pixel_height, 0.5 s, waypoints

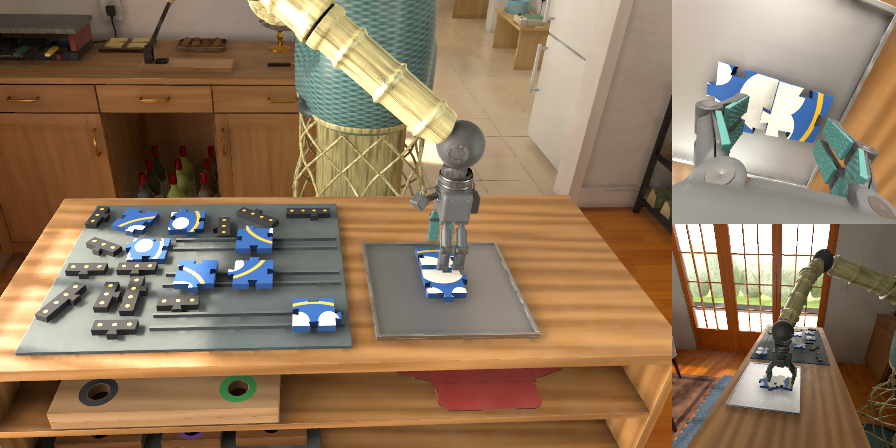R 235 675 978, 0 100 0, -5 0 100, 92. Base. Camera 725, 1 53 85, 100 -2 0

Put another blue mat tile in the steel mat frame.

R444249050500500500438 B500500500
